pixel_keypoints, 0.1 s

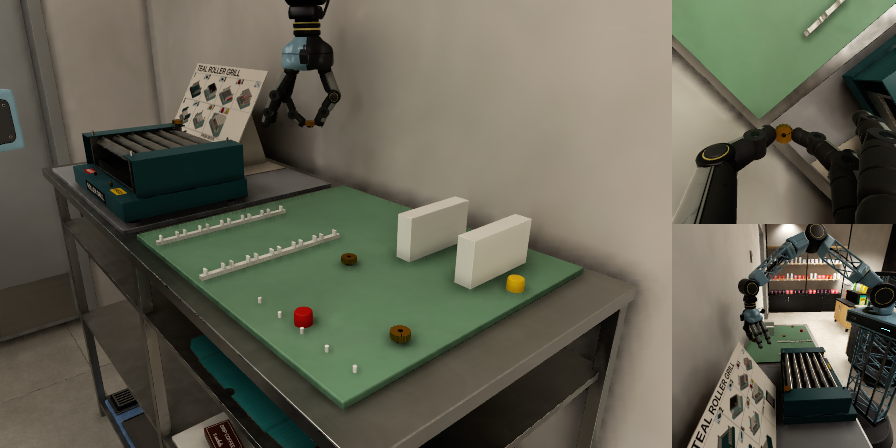R -60 -247 1196, 2 94 35, -100 -1 8, 19, tips 0 -23 176, 30 98 176, 0 20 178, -30 96 176. Base. Camera 384, 0 -93 -36

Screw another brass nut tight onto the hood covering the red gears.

R451249489458331494448332486t500509497i500499500m500487495r500500500
